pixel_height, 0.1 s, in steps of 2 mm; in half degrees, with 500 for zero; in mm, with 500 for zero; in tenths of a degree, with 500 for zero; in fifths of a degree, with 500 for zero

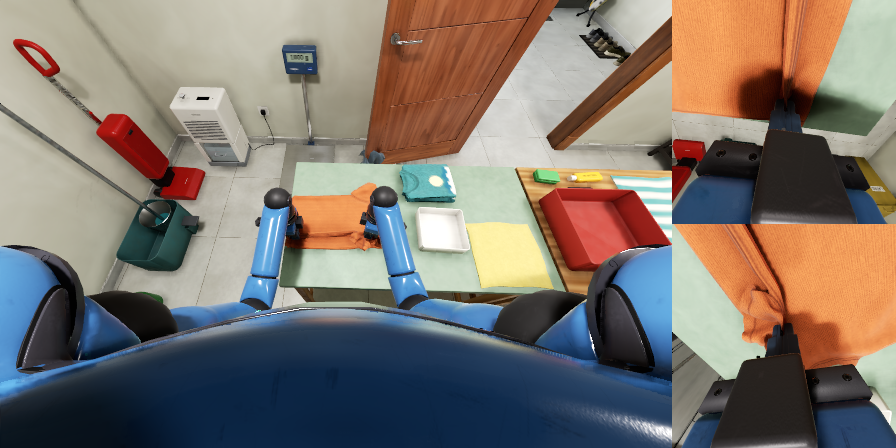R 122 772 348, -7 100 -6, 27 7 96, 4. L -151 774 345, 7 100 -5, 0 -5 -100, 3. Base. Head 0 63. Camera 1624, 0 89 45, 100 0 0

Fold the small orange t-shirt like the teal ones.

R368232426500500500520 L294233425500500500521 B500500500 E500500
